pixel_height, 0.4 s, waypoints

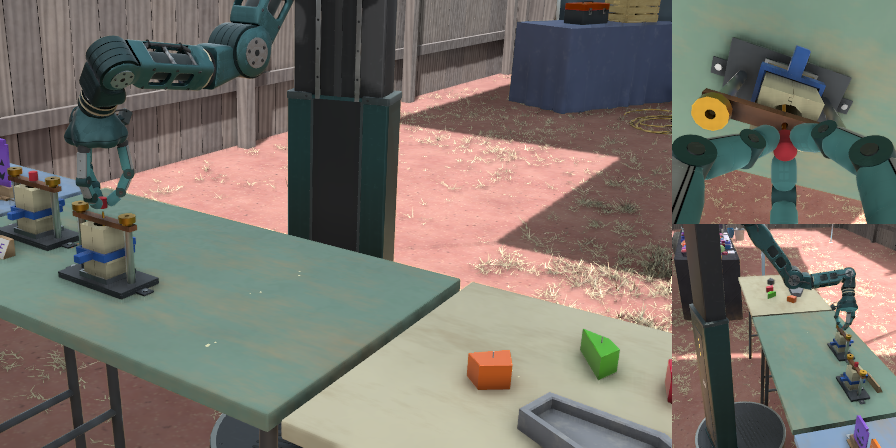R -385 404 1296, 0 100 0, 69 0 -72, 11, tips 0 -13 152, 12 7 152, -13 7 152. Base. Camera 555, 1 32 95, 100 -2 0

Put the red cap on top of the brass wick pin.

R101199146500500501489t500510495i487492493m513492492 B500500500
